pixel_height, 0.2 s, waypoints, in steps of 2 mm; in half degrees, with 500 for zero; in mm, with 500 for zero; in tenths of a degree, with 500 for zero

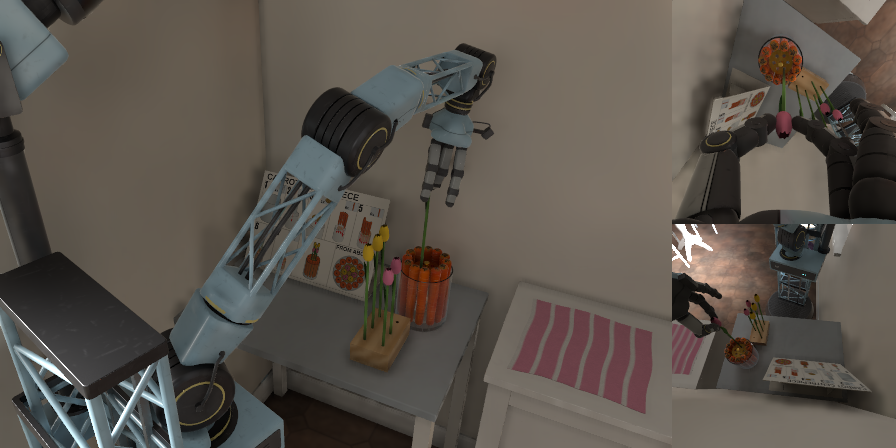R 245 628 1278, -21 98 0, -1 0 -100, 18, tips 0 -22 176, 30 94 176, 0 19 178, -30 95 176. Base. Camera 1806, 1 51 86, 100 -2 0

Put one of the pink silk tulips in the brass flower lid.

R432179587500500500485t500507498i500500500m500488496r500500500
